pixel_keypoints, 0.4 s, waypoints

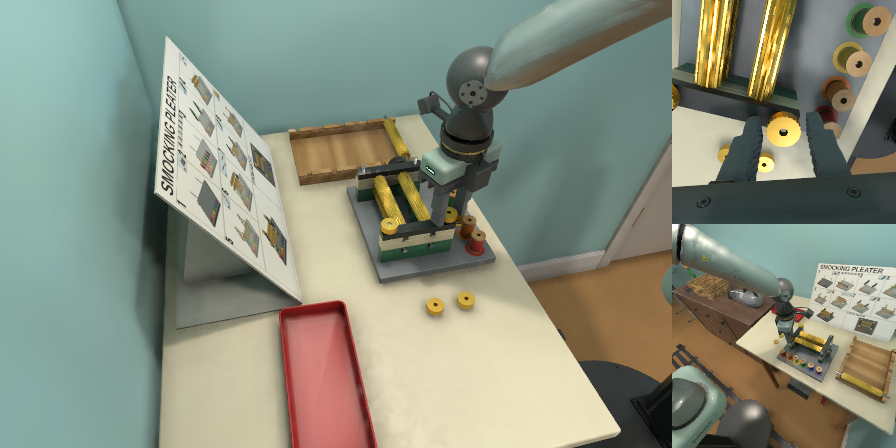R 176 -19 737, 1 71 71, 84 -39 38, 35. Camera 612, -1 -71 -71

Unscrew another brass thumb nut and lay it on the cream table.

R625386500594473524629488476
